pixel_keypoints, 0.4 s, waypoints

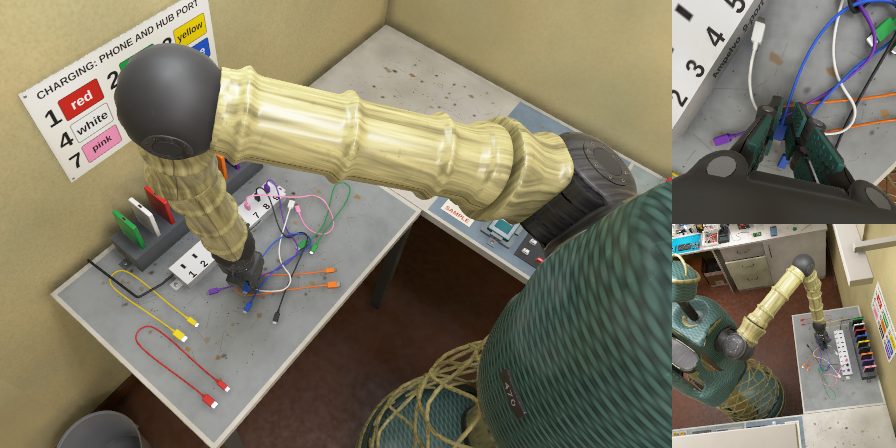R -202 125 1195, -2 36 93, 95 29 -10, 15. Camera 1117, 7 -53 -84

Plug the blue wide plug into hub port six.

R398533471405550476415554476
